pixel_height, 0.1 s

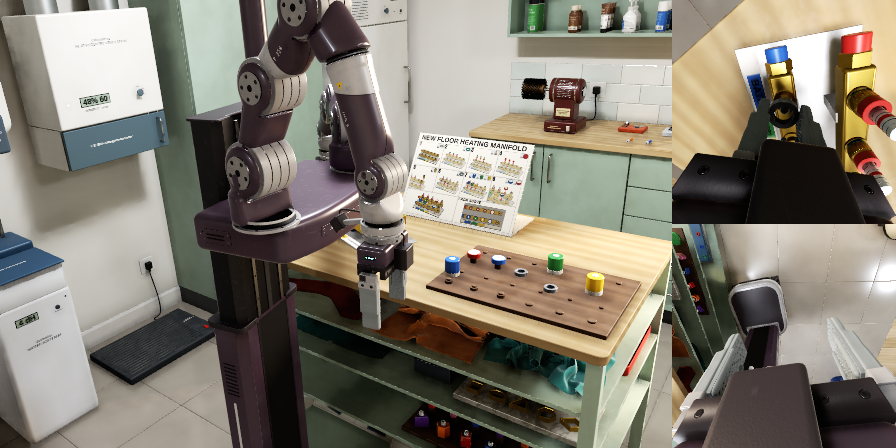R 52 489 856, 0 100 0, -48 0 -88, 94. L -54 645 1942, -1 100 7, 99 0 13, 32. Base. Camera 759, -2 37 93, 100 6 0

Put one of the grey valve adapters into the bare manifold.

R384305269500500500500 L331191110500500500490 B500500500
